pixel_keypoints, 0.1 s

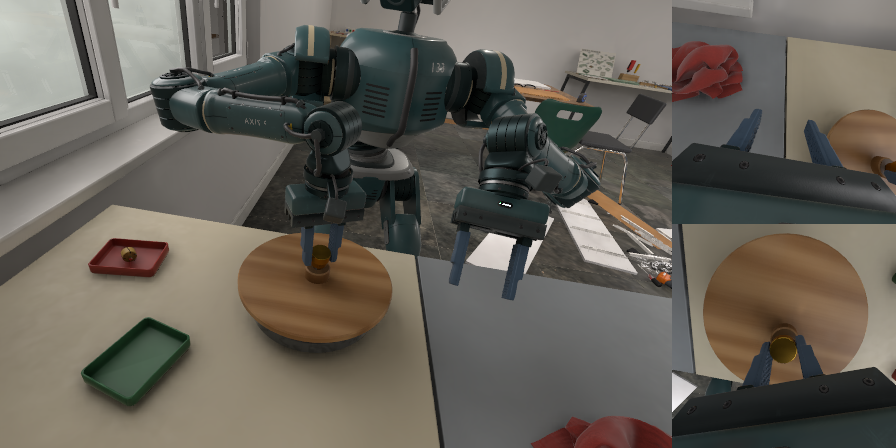R -26 50 568, -11 84 53, -93 10 -35, 33. L 197 80 471, -26 96 -8, -96 -24 17, 60. Base. Camera 460, 12 -84 -54

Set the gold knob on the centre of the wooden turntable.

R490450501489546491478549512 L663461500 B500500500
